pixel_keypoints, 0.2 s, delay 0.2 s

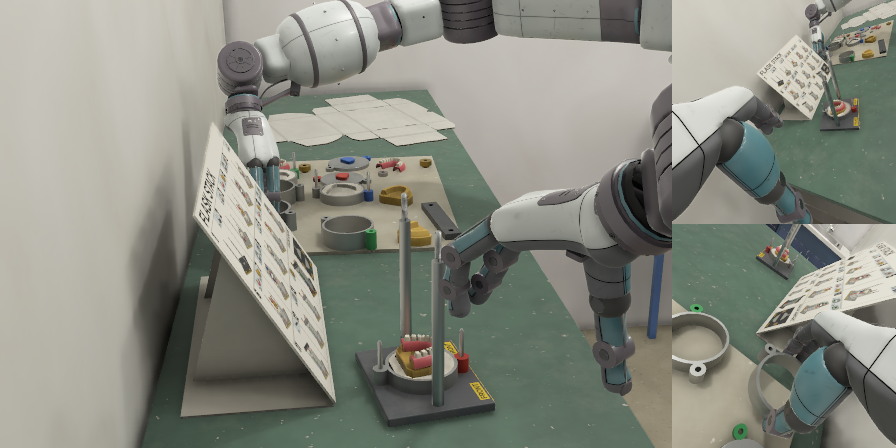R -124 -27 1589, 3 93 36, 16 35 -92, 83, tips 22 7 154, 30 111 155, 5 110 155. L 169 87 751, 0 83 56, 70 40 -60, 119, tips 22 14 152, 30 -130 154, 6 -130 154. Base. Camera 620, -4 -93 -36

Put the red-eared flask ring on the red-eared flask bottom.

R423356494425444491430469499t502535497i500477499m500487499 L721474500 B500500500
